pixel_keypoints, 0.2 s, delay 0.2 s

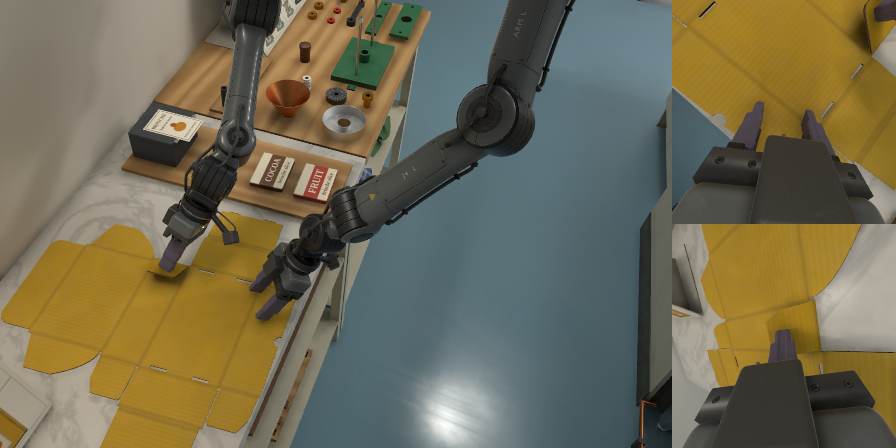R -332 77 1281, -51 78 36, 20 -30 93, 0. L -145 149 1263, -59 63 50, -26 -74 62, 56. Base. Camera 1078, 5 -65 -75

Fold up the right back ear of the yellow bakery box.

R358499509329572506335565511 L460559508422589509431640506 B500500500
